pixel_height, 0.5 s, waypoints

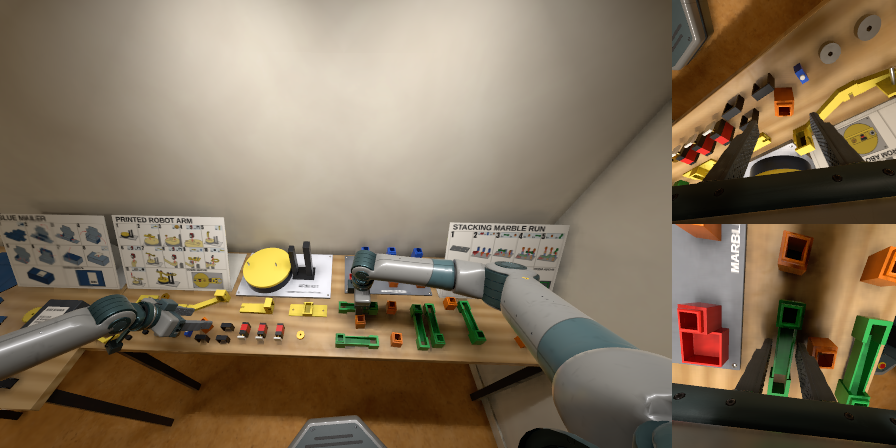R 84 790 387, 0 100 0, -5 0 -100, 36. L -451 732 320, 21 91 37, -87 0 49, 77. Base. Camera 813, 0 69 73, 100 0 0

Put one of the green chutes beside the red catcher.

R357306022500500500464 L197317081 B500500500
